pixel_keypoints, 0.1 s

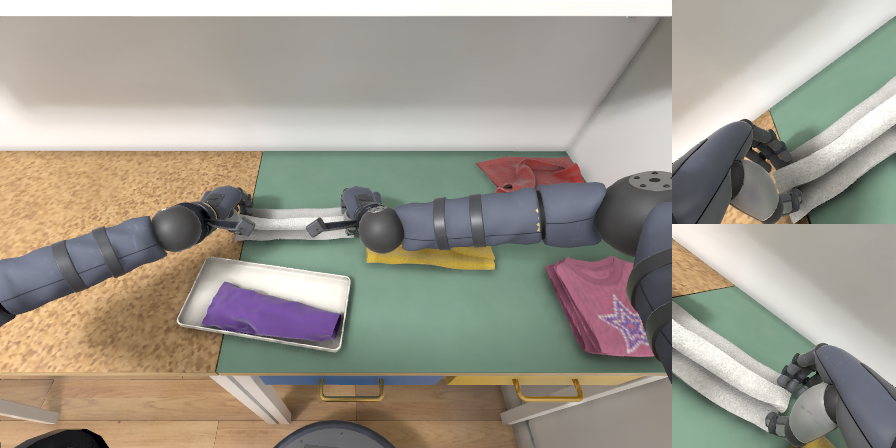R 27 -9 723, -11 40 91, -9 -92 39, 34, tips 15 23 125, 21 71 125, 4 72 125, -13 71 122, -27 74 109. L -204 -11 726, 11 40 91, -9 92 -39, 35, tips 15 -22 124, 21 -72 125, 4 -71 125, -12 -72 121, -28 -74 109. Base. Head 5 52. Camera 1402, 0 -62 -79

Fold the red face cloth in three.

R520454500512512498510475502t500500500i500500500m500500501r500500500l500500500 L385453498406510497411473500t500500500i500500500m500500500r500500500l500500500 B500500500
